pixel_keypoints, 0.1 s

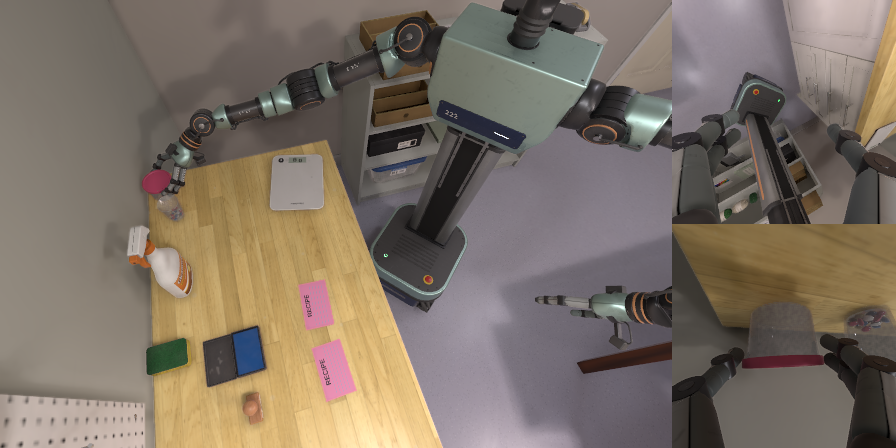R -545 -134 1055, -66 71 25, 60 70 -39, 87, tips 0 -54 146, 12 47 146, -12 53 147. L 530 190 796, -37 18 91, -92 -24 -32, 97, tips 0 58 146, 12 -57 147, -12 -57 147. Camera 907, 1 -49 -87

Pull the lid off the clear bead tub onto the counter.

R347391500319420498332450501t500504500i500495500m500500500 L770622510695605501728616514t500502500i500499499m500499499
